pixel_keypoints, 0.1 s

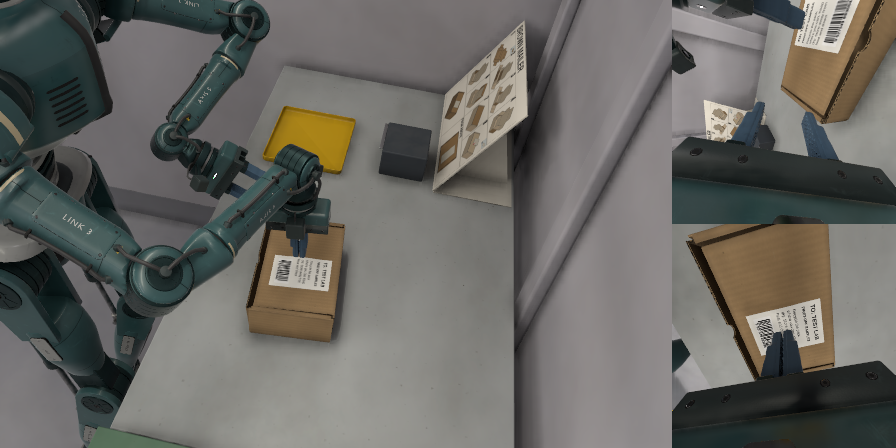R -69 48 1170, -2 69 73, 99 9 -5, 2. L -138 -61 1227, 84 44 33, -54 55 64, 50. Base. Camera 1016, 8 -69 -72

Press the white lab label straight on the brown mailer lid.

R463476524461540522469541522 L376410500422468500438437500 B500500500
